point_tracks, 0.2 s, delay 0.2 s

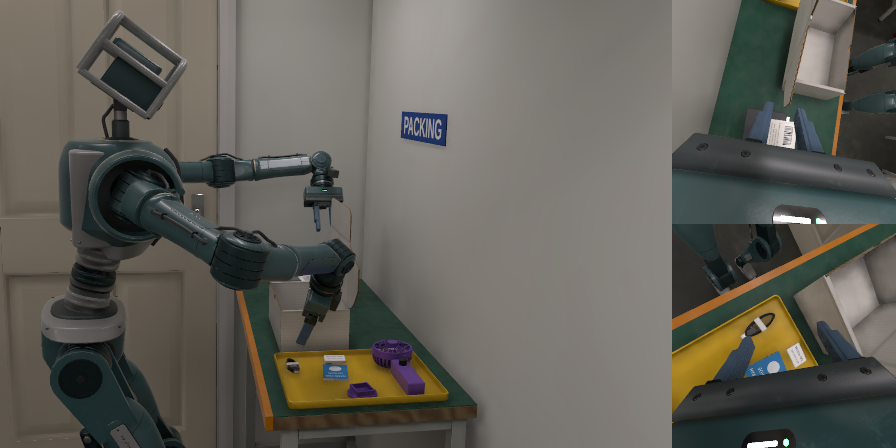R -67 222 1530, -33 74 59, 14 -58 80, 88. L -31 8 1986, 8 91 -41, -98 -1 -20, 30. Base. Camera 594, 3 -98 -17
0: (322.1, 285.9, 1.460)
1: (300.6, 340.1, 1.487)
2: (309.1, 306.4, 1.574)
10: (321.6, 188.9, 2.035)
11: (315.8, 225.8, 1.981)
12: (333.0, 225.9, 1.991)
base: (0.000, 0.000, 0.000)

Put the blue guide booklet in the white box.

0: (326.0, 294.7, 1.490)
1: (310.2, 352.9, 1.494)
2: (315.0, 324.7, 1.591)
10: (321.5, 189.0, 2.035)
11: (315.7, 225.9, 1.981)
12: (332.9, 226.0, 1.991)
